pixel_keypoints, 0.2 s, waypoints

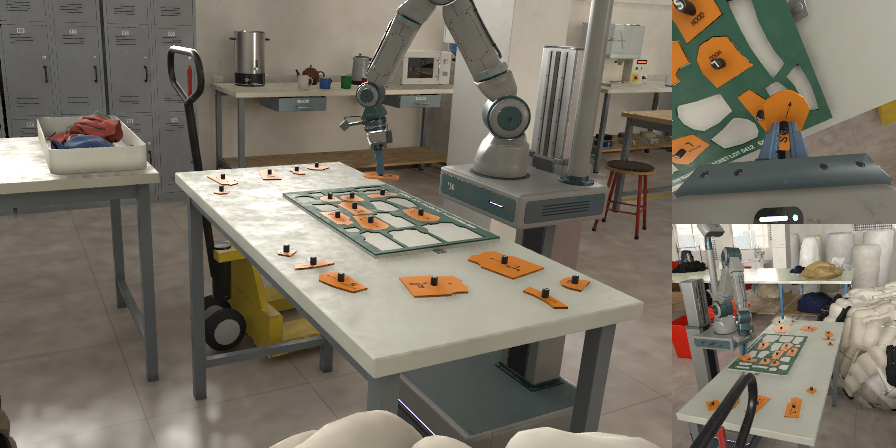R 131 -161 1972, 14 94 31, -3 -31 95, 13. Base. Camera 1329, 4 -95 -30

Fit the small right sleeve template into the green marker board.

R549364479554426478556425471 B500500500
